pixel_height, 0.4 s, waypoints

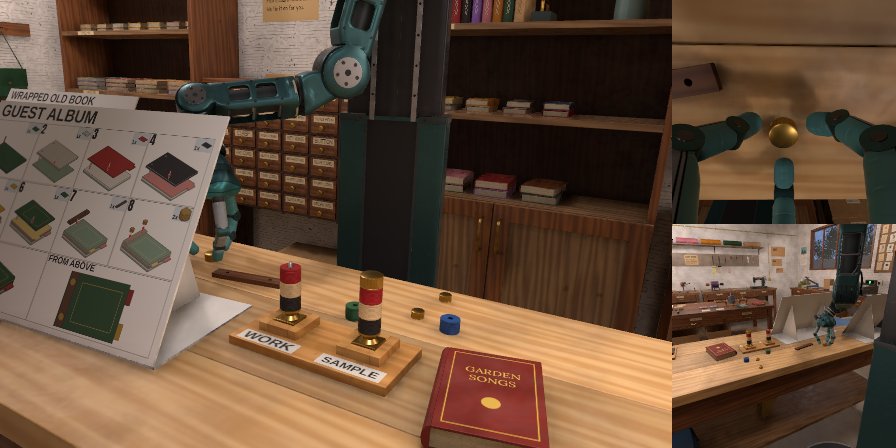R -206 296 893, -2 100 0, -50 -1 87, 44, tips 0 -30 153, 26 15 153, -26 15 153. Base. Camera 320, 1 27 96, 100 -3 0

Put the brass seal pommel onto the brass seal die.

R211250016500500499499t500502500i499499500m501499500 B500500500
